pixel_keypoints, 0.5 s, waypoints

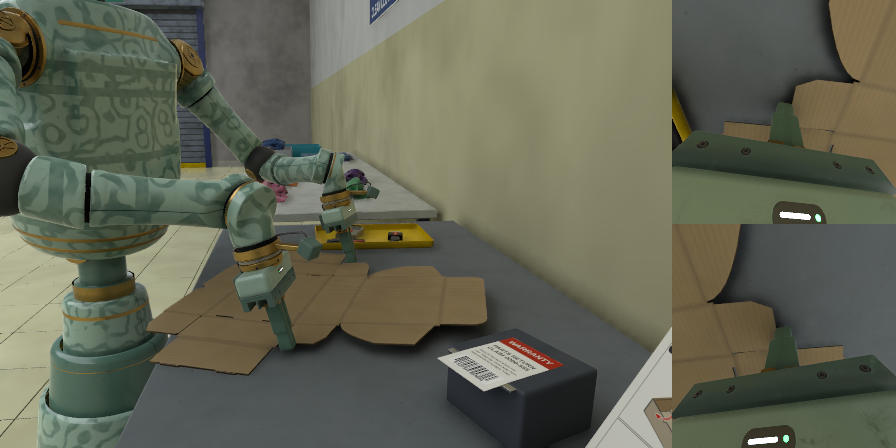R -73 171 739, 27 94 19, -18 24 -95, 0. L 35 76 1137, 25 96 12, -29 19 -94, 0. Base. Camera 353, 0 -97 -23

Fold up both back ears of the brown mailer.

R412530497457614527453627532 L493454501509527466511529467 B500500500
